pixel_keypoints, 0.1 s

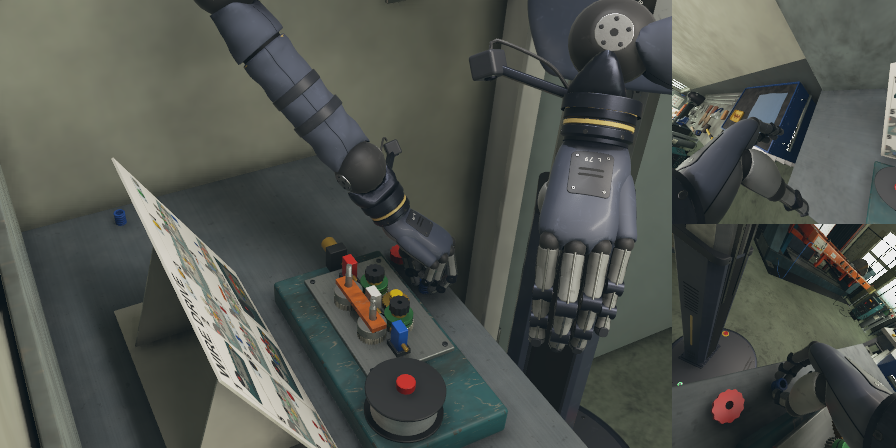R 136 86 1243, -1 78 62, 94 21 -26, 12, tips 15 33 124, 24 60 125, 7 60 126, -10 40 61, -21 39 55. L 192 58 734, 0 78 62, 26 -60 76, 96, tips 15 12 123, 21 -106 124, 4 -106 125, -13 -107 122, -28 -104 102. Camera 1739, 0 -78 -62

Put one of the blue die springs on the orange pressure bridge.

R594487497581577496594581499t501506499i500498499m500496499r500501499l500501499 L735433500
